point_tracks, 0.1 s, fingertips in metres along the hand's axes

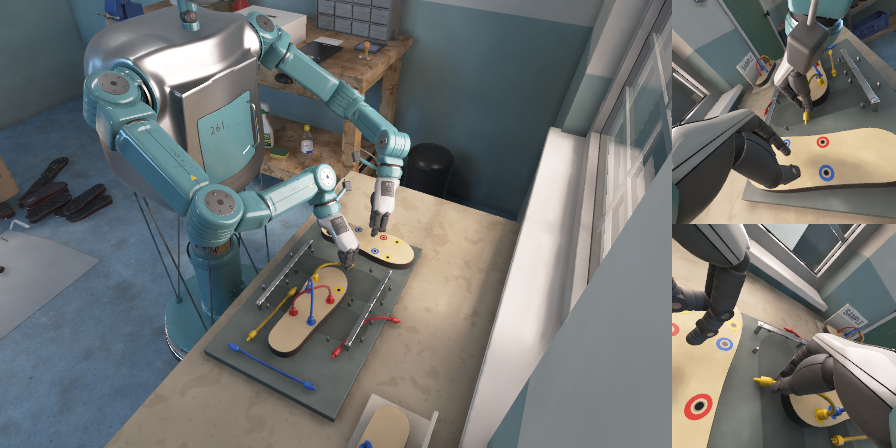R 22 97 1066, -1 75 66, 52 57 -64, 0, tips 15 42 126, 16 56 127, 6 44 65. L 98 10 1129, -19 75 64, -5 -66 75, 9, tips 15 -30 125, 16 -64 126, 7 -44 75. Base. Camera 817, 3 -76 -65
0: (344.9, 226.4, 0.986)
1: (341.7, 259.7, 1.072)
2: (346.0, 264.8, 1.059)
3 thumb: (0.015, 0.042, 0.126)
4 index: (0.016, 0.056, 0.127)
5 middle: (0.006, 0.044, 0.065)
10: (384.1, 190.7, 1.052)
11: (371.7, 223.2, 1.140)
12: (373.0, 230.6, 1.118)
13 thumb: (0.015, -0.030, 0.125)
14 index: (0.016, -0.064, 0.126)
15 middle: (0.007, -0.044, 0.075)
base: (0.000, 0.000, 0.000)

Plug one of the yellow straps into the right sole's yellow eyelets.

0: (345.3, 225.9, 0.985)
1: (341.9, 259.5, 1.071)
2: (346.2, 264.5, 1.058)
3 thumb: (0.016, 0.058, 0.121)
4 index: (0.019, 0.039, 0.120)
5 middle: (0.006, 0.045, 0.063)
13 thumb: (0.015, -0.029, 0.125)
14 index: (0.015, -0.065, 0.126)
15 middle: (0.007, -0.044, 0.074)
